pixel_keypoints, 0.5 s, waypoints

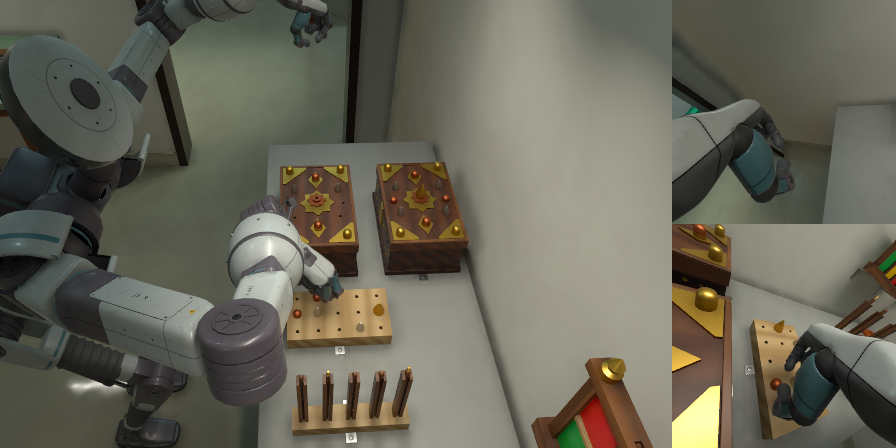R -49 168 1267, -2 67 74, 86 39 -33, 13, tips 24 35 134, 26 82 135, 9 54 93. L -69 -513 1472, -3 67 74, -72 50 -48, 10, tips 24 -37 133, 26 -79 135, 9 -54 93. Base. Camera 1130, 2 -67 -74

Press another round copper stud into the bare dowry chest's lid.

R479563512476603510484610512t500500499i500500500m500500500 L475169500470234499480227501t500501500i500500500m500500500
